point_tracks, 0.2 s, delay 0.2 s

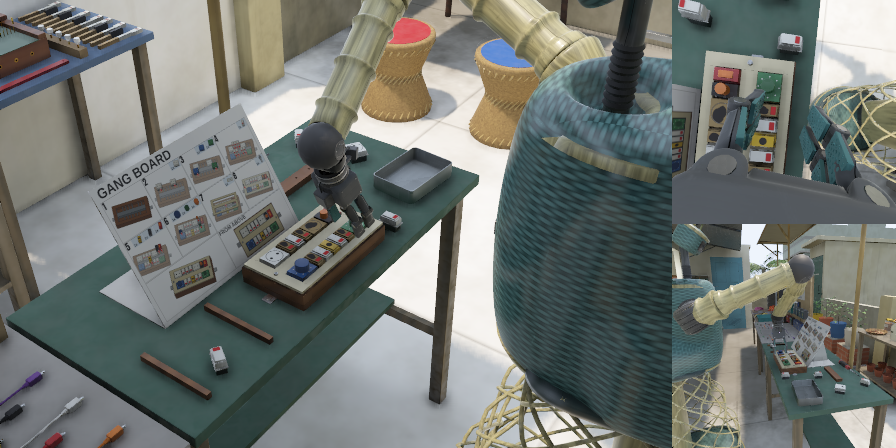R 31 -15 1705, 25 55 79, 70 46 -55, 58. Base. Camera 1905, -2 -81 -59
0: (335.4, 181.0, 1.610)
1: (337.0, 207.2, 1.726)
2: (363.8, 224.5, 1.683)
base: (0.000, 0.000, 0.000)

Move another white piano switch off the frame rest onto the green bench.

0: (306.2, 201.2, 1.551)
1: (308.2, 230.9, 1.664)
2: (331.6, 251.6, 1.618)
